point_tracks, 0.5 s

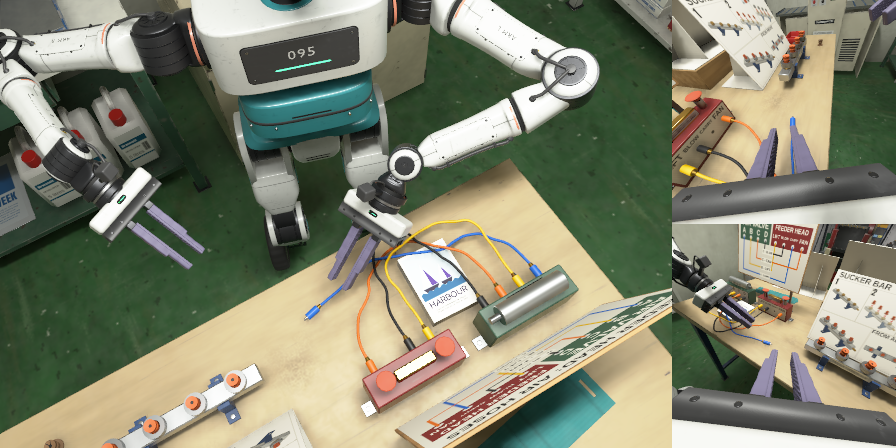R -259 56 1032, 73 63 26, -55 77 -32, 24. L 10 105 1115, -44 83 33, -78 -54 32, 23. Base. Camera 1136, -7 -42 -91
0: (134.8, 211.8, 1.001)
1: (197.7, 244.8, 1.039)
2: (182.2, 264.2, 1.025)
10: (369.1, 225.7, 1.076)
11: (331.7, 271.1, 1.122)
12: (349.3, 283.9, 1.108)
base: (0.000, 0.000, 0.000)

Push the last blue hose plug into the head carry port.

0: (134.5, 212.0, 1.000)
1: (197.4, 244.9, 1.038)
2: (181.9, 264.4, 1.024)
10: (368.1, 233.9, 1.094)
11: (325.8, 272.8, 1.141)
12: (340.7, 287.8, 1.126)
